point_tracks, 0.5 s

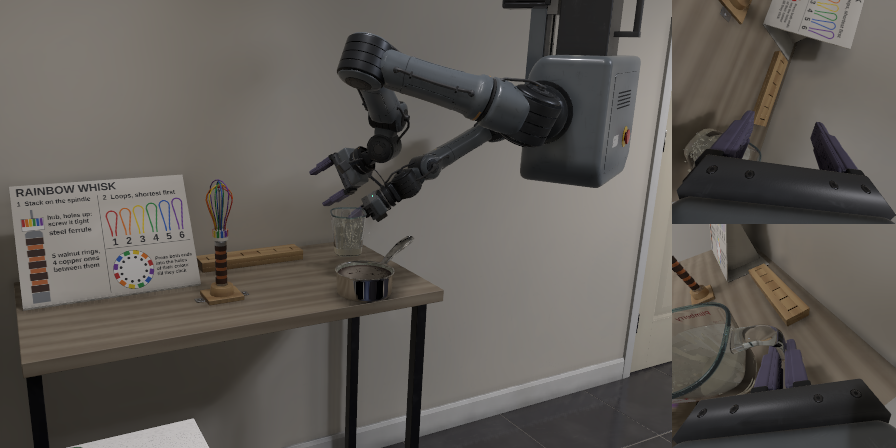R 29 -1 1931, -83 55 10, -6 -28 96, 10. L -35 -96 1730, -73 44 52, -38 -90 22, 80. Base. Camera 617, 2 -96 -26
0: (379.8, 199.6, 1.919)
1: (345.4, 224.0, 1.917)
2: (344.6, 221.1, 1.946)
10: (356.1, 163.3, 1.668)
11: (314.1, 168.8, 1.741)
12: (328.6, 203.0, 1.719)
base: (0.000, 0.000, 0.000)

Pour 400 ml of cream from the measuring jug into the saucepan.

0: (381.8, 200.0, 1.968)
1: (349.1, 219.2, 2.016)
2: (351.7, 217.6, 2.034)
10: (356.1, 163.3, 1.667)
11: (314.1, 168.7, 1.741)
12: (328.6, 203.0, 1.719)
